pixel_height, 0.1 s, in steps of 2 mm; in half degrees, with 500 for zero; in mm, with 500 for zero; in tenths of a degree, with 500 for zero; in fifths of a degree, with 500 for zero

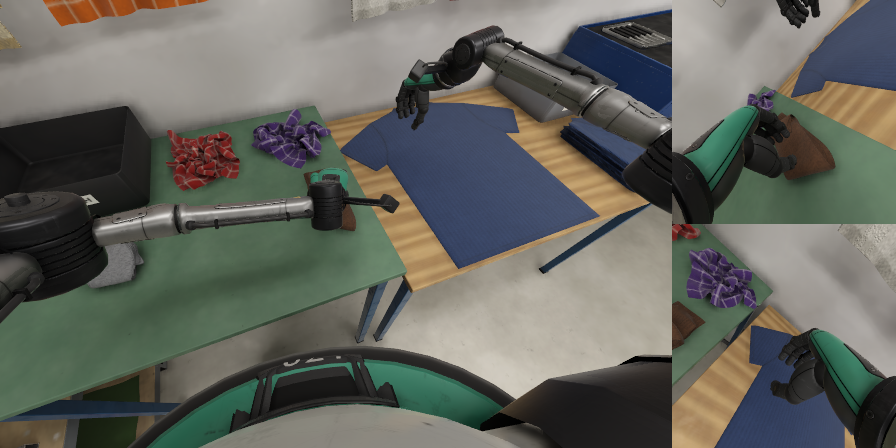R 182 399 589, 0 100 0, -43 0 91, 34, tips 15 22 124, 21 72 125, 4 71 125, -12 72 121, -27 74 109. L 5 488 397, 1 98 22, -3 22 -98, 29, tips 15 -25 125, 21 -69 125, 4 -69 126, -12 -70 122, -28 -72 109. Base. Head -9 54. Camera 1423, 0 83 56, 100 0 0

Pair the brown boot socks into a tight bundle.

R408118512500500500499t500500500i500501500m500500500r500500500l500500500 L339211461506509500500t500500500i500500500r500500500l500500500 B500500500
